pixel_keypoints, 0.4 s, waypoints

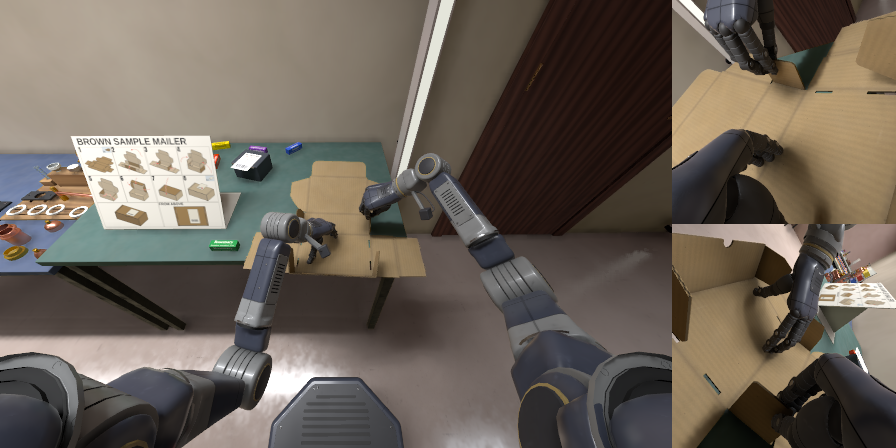R 114 -29 724, -7 40 91, -99 7 -11, 0, tips 15 43 124, 21 55 127, 5 54 126, -13 47 122, -28 49 109. L -42 73 712, 0 62 78, -61 62 -50, 96, tips 16 17 120, 21 -106 124, 3 -107 126, -12 -107 121, -28 -103 103. Base. Head 0 49. Camera 1380, 0 -66 -75

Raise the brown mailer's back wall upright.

R541451521535479518529480517t503532483i498473487m499488493r500500500l500500500 L483496482474552485495517481t499496503i500500500m501500500r500500500l500499500 B500500500 E499500
